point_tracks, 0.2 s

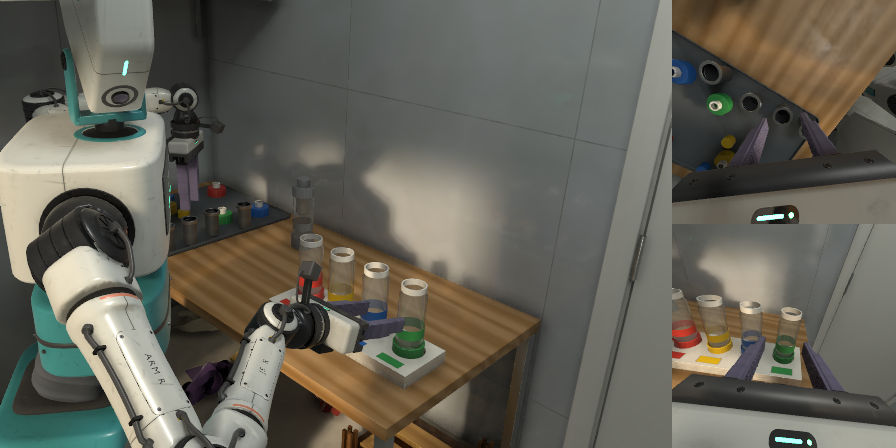R 75 159 1105, 64 4 76, 72 29 -63, 68. L -366 -59 1606, -3 93 38, -9 37 -92, 60. Camera 1547, 4 -92 -38
0: (333.5, 320.6, 1.014)
1: (359.4, 306.0, 1.133)
2: (398.6, 325.2, 1.078)
10: (186.2, 153.1, 1.560)
11: (183.9, 205.0, 1.569)
12: (193.7, 194.1, 1.643)

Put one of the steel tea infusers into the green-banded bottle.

0: (333.6, 320.5, 1.013)
1: (359.6, 305.8, 1.132)
2: (398.8, 325.0, 1.077)
10: (185.1, 157.9, 1.568)
11: (182.9, 209.5, 1.577)
12: (192.6, 198.2, 1.651)
